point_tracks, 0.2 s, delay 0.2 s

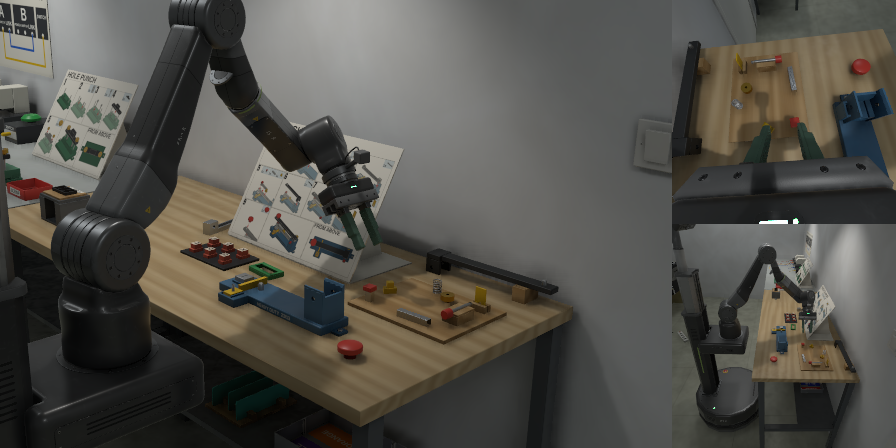R 61 33 1702, 39 91 -16, -73 19 -66, 38. Base. Camera 668, 2 -95 -30
0: (342.7, 184.5, 1.721)
1: (376.7, 237.0, 1.721)
2: (356.0, 243.1, 1.683)
base: (0.000, 0.000, 0.000)

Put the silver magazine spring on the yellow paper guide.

0: (367.1, 194.1, 1.715)
1: (411.4, 236.1, 1.737)
2: (402.5, 244.9, 1.686)
